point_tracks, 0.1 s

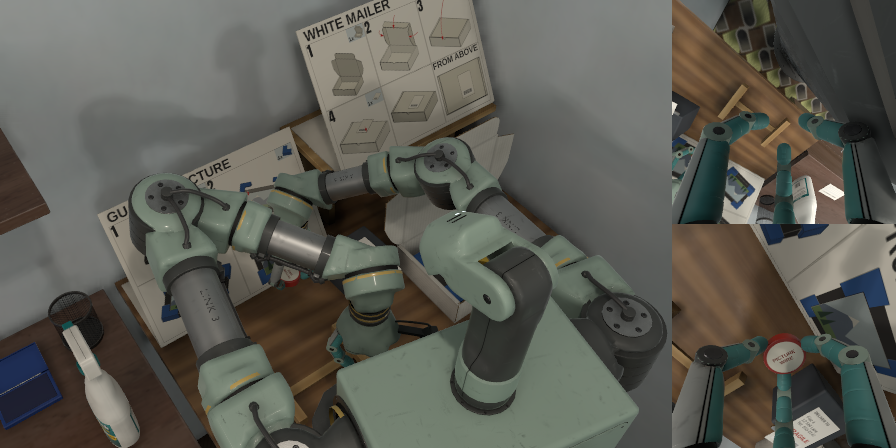R -96 99 1393, -9 62 78, 46 -67 59, 44, tips 0 -29 146, 26 15 146, -26 15 146. L 48 223 1097, 1 67 75, 32 70 -63, 39, tips 0 27 146, 24 -14 147, -24 -14 147. Base. Camera 2056, 0 -67 -75
0: (289.8, 236.2, 1.300)
1: (279.4, 283.8, 1.374)
2: (295.3, 261.3, 1.412)
3: (0.000, -0.029, 0.146)
4: (0.026, 0.015, 0.146)
5: (-0.026, 0.015, 0.146)
10: (367.8, 320.9, 1.008)
11: (372.2, 379.1, 1.078)
12: (359.1, 348.0, 1.116)
13: (0.000, 0.027, 0.146)
14: (0.024, -0.014, 0.147)
15: (-0.024, -0.014, 0.147)
base: (0.000, 0.000, 0.000)

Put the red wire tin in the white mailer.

0: (308.6, 230.5, 1.270)
1: (293.9, 272.7, 1.354)
2: (316.1, 263.8, 1.372)
3: (0.000, -0.019, 0.143)
4: (0.012, 0.007, 0.141)
5: (-0.012, 0.008, 0.141)
10: (367.9, 320.8, 1.008)
11: (372.2, 379.1, 1.079)
12: (359.1, 348.0, 1.116)
15: (-0.025, -0.014, 0.147)
